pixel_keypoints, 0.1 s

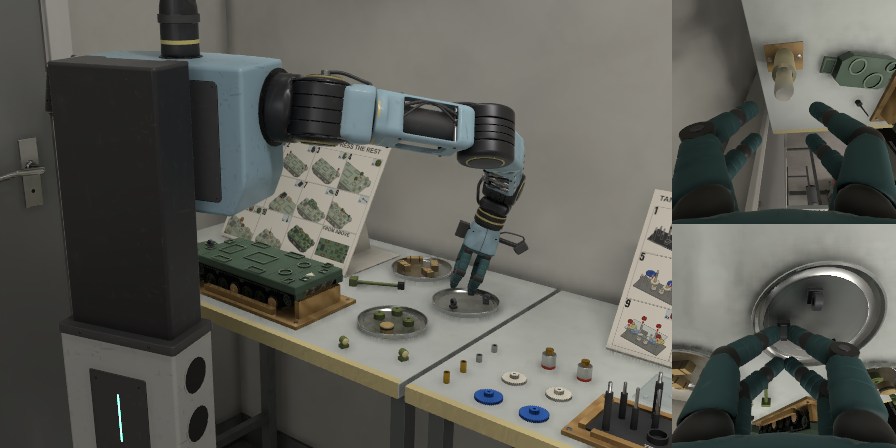R 259 120 1717, -31 89 33, -14 30 -94, 2, tips 18 -9 131, 19 9 131, -19 7 131, -19 -7 131. L -385 -98 2000, -19 97 13, 68 22 -69, 48, tips 19 32 131, 19 -32 131, -19 -32 131, -19 31 131. Base. Camera 1449, 0 -95 -30

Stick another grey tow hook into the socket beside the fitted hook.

R621488503601564502600568506t500511495i500483493m500486492r500514492 L346362500347441499329433501t500500500i500500501m500500500r500500500
